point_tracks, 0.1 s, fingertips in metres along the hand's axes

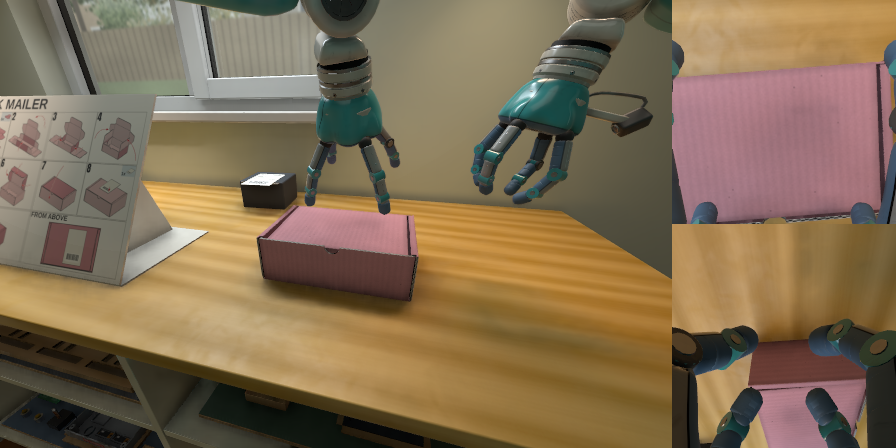R 226 -52 341, -23 86 46, -87 3 -49, 44, tips 0 -29 123, 28 0 123, 0 29 123, -28 0 123. L 28 -67 376, 13 68 72, 87 -42 25, 126, tips 0 75 122, 75 0 122, 0 -75 122, -75 0 122. Base. Head 0 24. Camera 239, 0 -91 -41
0: (555.0, 88.6, 0.286)
1: (511.7, 186.3, 0.357)
2: (486.1, 184.1, 0.326)
3 thumb: (0.000, -0.029, 0.123)
4 index: (0.028, 0.000, 0.123)
5 middle: (0.000, 0.029, 0.123)
6 ring: (-0.028, 0.000, 0.123)
10: (345.8, 95.1, 0.290)
11: (392.7, 161.0, 0.394)
12: (310.2, 197.8, 0.359)
13 thumb: (0.000, 0.075, 0.122)
14 index: (0.075, 0.000, 0.122)
15 middle: (0.000, -0.075, 0.122)
16 ring: (-0.075, 0.000, 0.122)
base: (0.000, 0.000, 0.000)
head: (-0.001, 0.418)

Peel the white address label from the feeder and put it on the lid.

0: (559.0, 85.5, 0.281)
1: (514.0, 185.2, 0.352)
2: (488.2, 183.0, 0.320)
5 middle: (0.000, 0.028, 0.123)
6 ring: (-0.029, 0.000, 0.123)
10: (345.9, 92.1, 0.284)
11: (393.5, 159.4, 0.389)
12: (309.8, 196.8, 0.353)
14 index: (0.074, 0.000, 0.122)
15 middle: (0.000, -0.074, 0.122)
base: (0.000, -0.001, 0.014)
